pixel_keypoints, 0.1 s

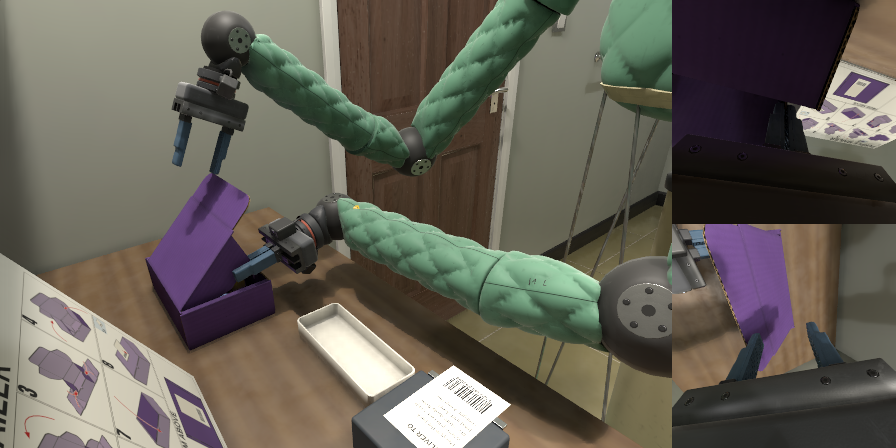R -238 -105 727, -30 94 16, -73 -12 -67, 56. L -159 79 697, -77 44 -45, 61 34 -71, 2. Base. Camera 451, -6 -91 -42

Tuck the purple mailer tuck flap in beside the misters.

R386327486391436488348425492 L462520501405573503401566498
